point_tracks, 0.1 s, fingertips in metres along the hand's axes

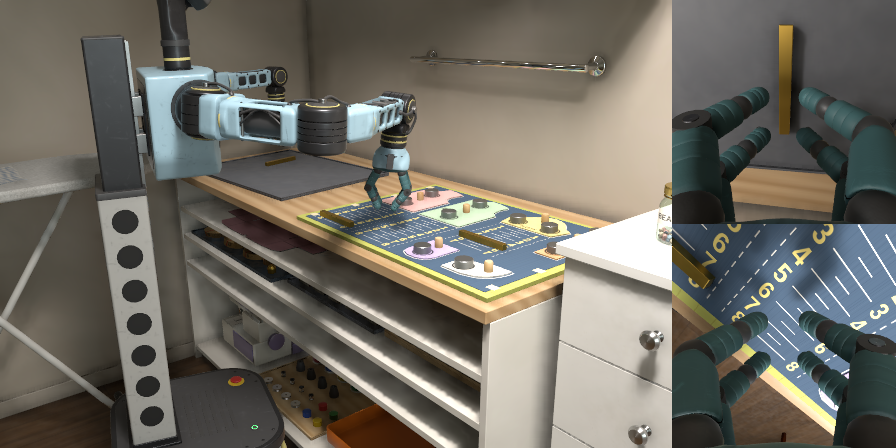R 117 -50 1519, -8 94 32, 99 12 -12, 22, tips 18 -19 131, 19 19 131, -19 19 131, -19 -19 131. L -200 -293 2299, 4 95 30, -70 -19 68, 21, tips 19 19 131, 19 -19 131, -19 -19 131, -19 19 131. Base. Camera 506, -4 -95 -31
0: (391.0, 150.9, 1.480)
1: (376.6, 200.5, 1.521)
2: (394.6, 202.7, 1.516)
3 thumb: (0.018, -0.019, 0.131)
4 index: (0.019, 0.019, 0.131)
5 middle: (-0.019, 0.019, 0.131)
6 ring: (-0.019, -0.019, 0.131)
10: (275.7, 105.0, 2.262)
11: (274.3, 138.8, 2.313)
12: (281.8, 140.0, 2.285)
13 thumb: (0.019, 0.019, 0.131)
14 index: (0.019, -0.019, 0.131)
15 middle: (-0.019, -0.019, 0.131)
16 ring: (-0.019, 0.019, 0.131)
base: (0.000, 0.000, 0.000)

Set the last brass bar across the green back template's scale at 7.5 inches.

0: (391.2, 151.0, 1.480)
1: (376.7, 200.6, 1.521)
2: (394.7, 202.7, 1.516)
4 index: (0.019, 0.020, 0.131)
6 ring: (-0.019, -0.020, 0.131)
10: (276.4, 110.2, 2.268)
11: (274.8, 143.9, 2.318)
12: (282.4, 145.2, 2.290)
